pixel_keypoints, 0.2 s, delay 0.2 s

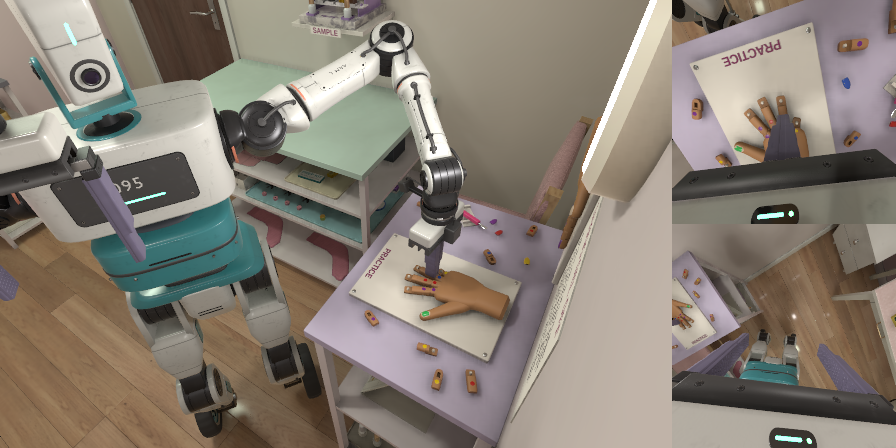R -296 48 448, 9 72 69, -94 29 -18, 128. L 213 102 883, 10 72 69, 66 -56 49, 0. Base. Camera 739, -9 -72 -69

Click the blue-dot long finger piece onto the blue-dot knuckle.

R170436497307534499169593498 L599500492600549501590568485 B500500500
